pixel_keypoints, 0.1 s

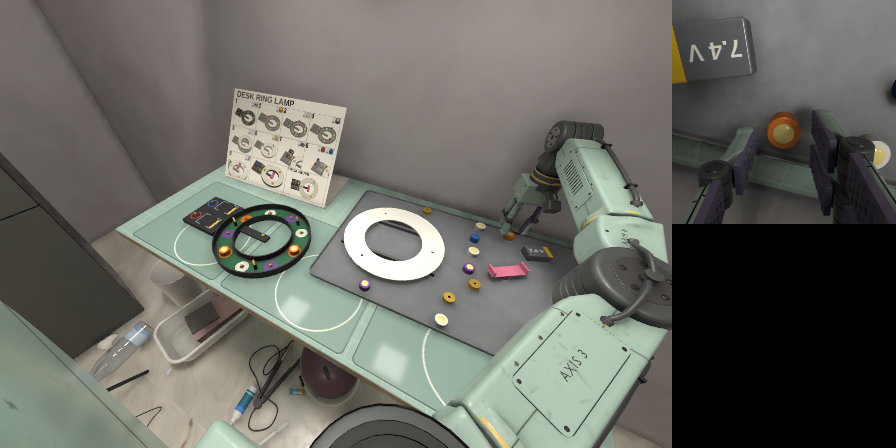R 480 8 687, 0 73 68, -98 -15 16, 38. Base. Head 28 43. Camera 520, 0 -73 -68

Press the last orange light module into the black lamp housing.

R696457519680511519667508514
